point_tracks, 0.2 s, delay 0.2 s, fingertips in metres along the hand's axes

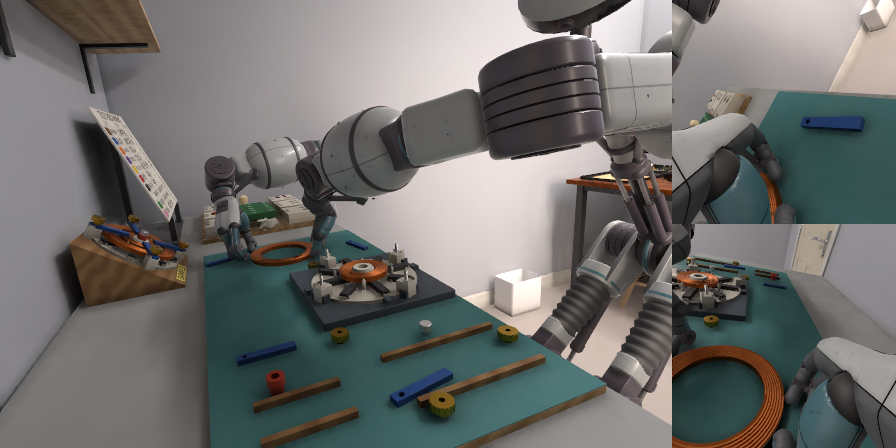R -224 86 972, 39 89 21, -8 26 -96, 18, tips 24 31 133, 25 85 135, 8 54 93. L -48 71 955, -22 94 27, -9 26 -96, 18, tips 24 -31 133, 26 -85 135, 9 -54 93. Base. Camera 313, -9 -97 -25
0: (227.4, 214.5, 0.946)
1: (250.6, 253.6, 0.990)
2: (246.2, 258.7, 0.954)
3 thumb: (0.024, 0.031, 0.133)
4 index: (0.025, 0.085, 0.135)
5 middle: (0.008, 0.054, 0.093)
10: (326.2, 206.1, 0.922)
11: (315.2, 253.3, 0.937)
12: (317.2, 248.4, 0.973)
13 thumb: (0.024, -0.031, 0.133)
14 index: (0.026, -0.085, 0.135)
15 middle: (0.009, -0.054, 0.093)
base: (0.000, 0.000, 0.000)

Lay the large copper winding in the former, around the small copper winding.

0: (230.3, 214.1, 0.946)
1: (253.4, 253.3, 0.990)
2: (249.1, 258.4, 0.953)
3 thumb: (0.024, 0.031, 0.134)
5 middle: (0.009, 0.054, 0.092)
10: (322.9, 206.0, 0.924)
11: (312.0, 253.2, 0.938)
12: (314.2, 248.2, 0.975)
13 thumb: (0.025, -0.032, 0.133)
